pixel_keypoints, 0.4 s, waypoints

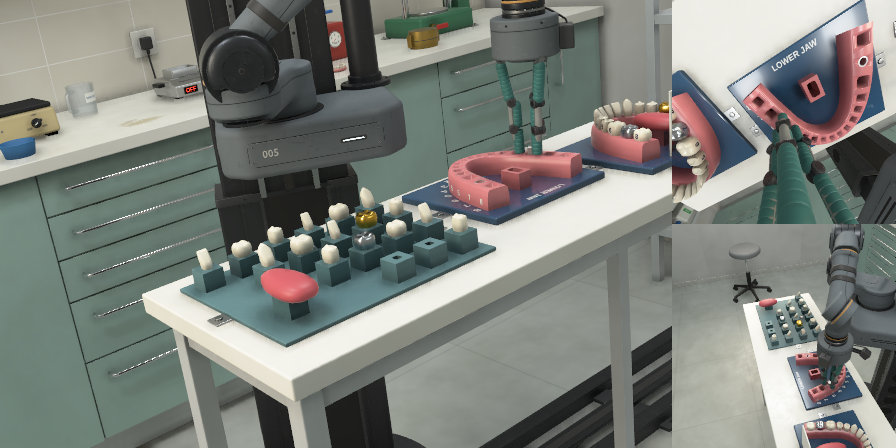R 304 -124 1354, 13 94 32, -64 32 -69, 19. Base. Camera 390, -14 -94 -32

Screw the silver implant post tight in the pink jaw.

R688266500696376497688384503 B500500500
